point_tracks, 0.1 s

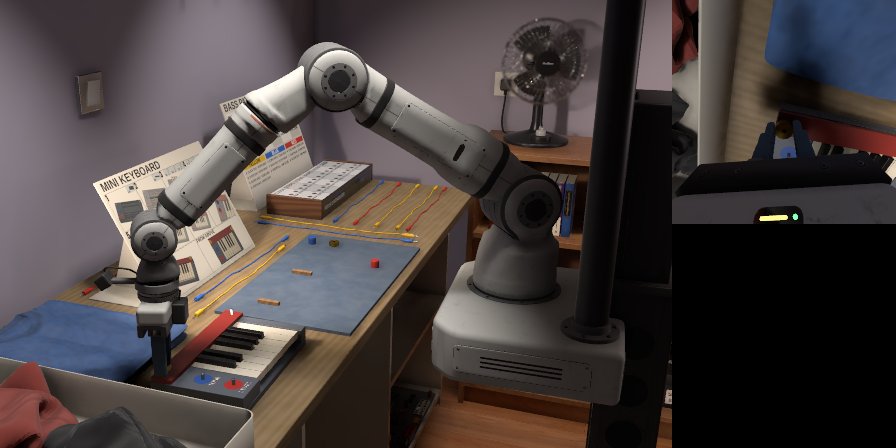R -286 229 1354, 0 95 32, 1 -32 95, 24. Base. Camera 718, 0 -95 -32
0: (157.0, 295.2, 1.315)
1: (158.9, 368.6, 1.333)
2: (164.5, 355.7, 1.375)
base: (0.000, 0.000, 0.000)

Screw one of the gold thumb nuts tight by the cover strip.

0: (157.7, 296.1, 1.317)
1: (161.1, 365.9, 1.345)
2: (163.7, 360.1, 1.364)
